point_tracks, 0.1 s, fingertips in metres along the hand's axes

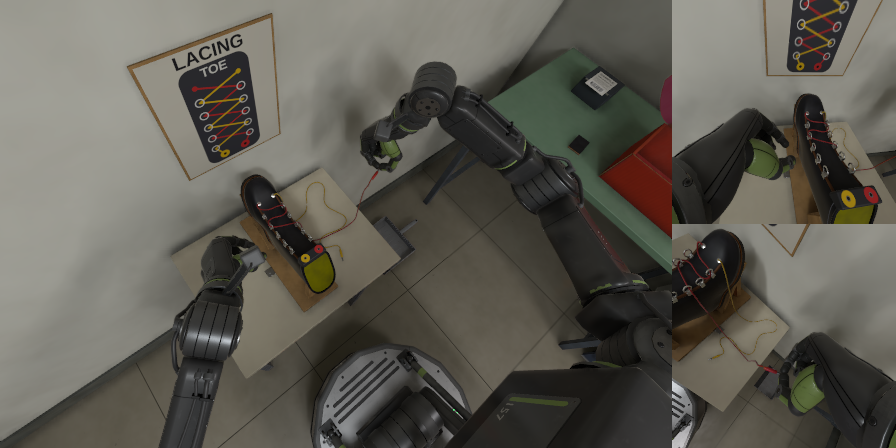R 95 -118 719, 14 67 73, -70 -45 55, 0, tips 17 38 106, 19 51 108, 6 43 67, -10 41 60, -21 40 55. L -153 51 628, 38 -4 92, 74 61 -28, 6, tips 15 -32 125, 15 -62 125, 6 -43 74, -9 -40 66, -22 -39 59. Base. Camera 800, 11 -42 -90
0: (376.5, 118.1, 0.631)
1: (382.7, 169.9, 0.713)
2: (375.6, 166.5, 0.724)
3 thumb: (0.017, 0.038, 0.106)
4 index: (0.019, 0.051, 0.108)
5 middle: (0.006, 0.043, 0.067)
6 ring: (-0.010, 0.041, 0.060)
7 little: (-0.021, 0.040, 0.055)
10: (207.0, 259.3, 0.517)
11: (258.4, 254.5, 0.624)
12: (249.2, 246.0, 0.631)
13 thumb: (0.015, -0.032, 0.125)
14 index: (0.015, -0.062, 0.125)
15 middle: (0.006, -0.043, 0.074)
16 ring: (-0.009, -0.040, 0.066)
17 little: (-0.022, -0.039, 0.059)
base: (0.000, 0.000, 0.000)

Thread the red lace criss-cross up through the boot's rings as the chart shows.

0: (347.9, 129.7, 0.620)
1: (360.9, 180.8, 0.699)
2: (353.9, 177.8, 0.711)
3 thumb: (0.018, 0.039, 0.106)
4 index: (0.020, 0.048, 0.107)
5 middle: (0.006, 0.043, 0.068)
7 little: (-0.021, 0.040, 0.054)
10: (207.0, 259.3, 0.517)
11: (258.4, 254.6, 0.624)
12: (249.2, 246.0, 0.631)
14 index: (0.015, -0.062, 0.126)
15 middle: (0.006, -0.044, 0.074)
17 little: (-0.021, -0.039, 0.059)
